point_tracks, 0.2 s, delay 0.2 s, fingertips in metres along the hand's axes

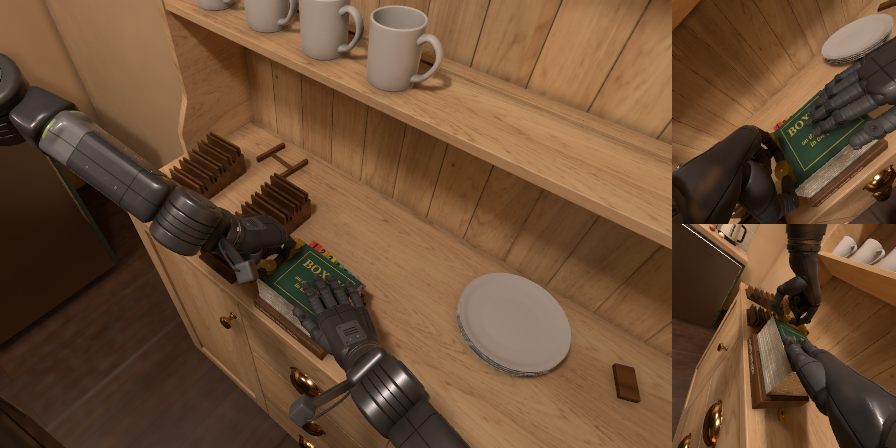R -9 197 703, -12 43 90, -34 -87 37, 30, tips 56 104 74, 27 144 97, 4 153 102, -18 145 98, -40 123 85. L -116 79 740, -4 65 76, -72 51 -47, 9, tips 19 -29 106, 18 -63 108, 6 -44 63, -10 -42 56, -22 -42 51. Base. Camera 726, 3 -65 -76
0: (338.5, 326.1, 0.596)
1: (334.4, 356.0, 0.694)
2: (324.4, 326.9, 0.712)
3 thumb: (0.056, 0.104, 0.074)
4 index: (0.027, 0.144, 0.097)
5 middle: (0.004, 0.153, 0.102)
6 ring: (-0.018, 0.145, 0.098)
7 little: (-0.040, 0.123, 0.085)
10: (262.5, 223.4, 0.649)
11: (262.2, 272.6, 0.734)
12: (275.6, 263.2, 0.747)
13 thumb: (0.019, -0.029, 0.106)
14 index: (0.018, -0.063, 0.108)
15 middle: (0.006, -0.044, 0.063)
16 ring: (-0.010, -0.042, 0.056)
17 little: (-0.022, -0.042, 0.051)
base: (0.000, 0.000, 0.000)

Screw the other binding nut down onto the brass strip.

0: (337.3, 325.8, 0.606)
1: (332.9, 355.9, 0.703)
2: (325.9, 335.7, 0.718)
4 index: (0.027, 0.143, 0.098)
5 middle: (0.004, 0.130, 0.120)
7 little: (-0.040, 0.122, 0.086)
10: (263.3, 223.5, 0.651)
11: (264.3, 268.4, 0.741)
12: (275.8, 267.9, 0.743)
13 thumb: (0.017, -0.035, 0.103)
14 index: (0.019, -0.055, 0.104)
15 middle: (0.006, -0.045, 0.063)
16 ring: (-0.010, -0.043, 0.056)
